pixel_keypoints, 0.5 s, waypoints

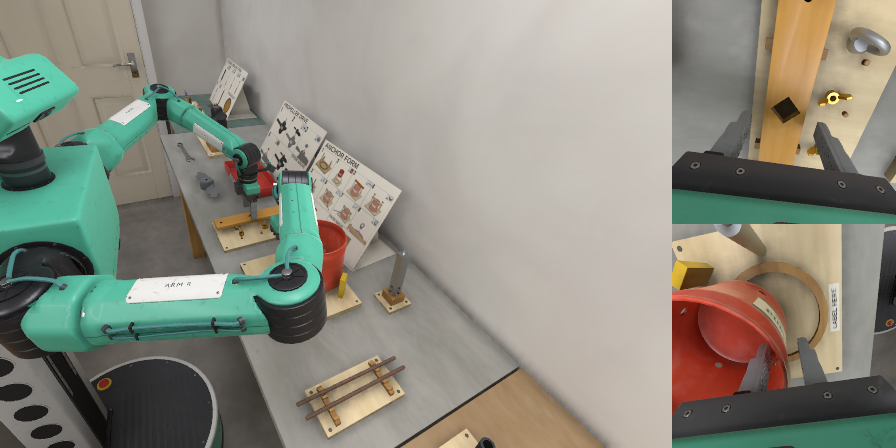R -118 76 954, -9 81 58, -86 22 -45, 32. L -308 -51 1245, -9 81 58, 49 54 -68, 73. Base. Camera 768, 8 -81 -58

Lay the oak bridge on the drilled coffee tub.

R457487500460539493452541508 L412433500 B500500500
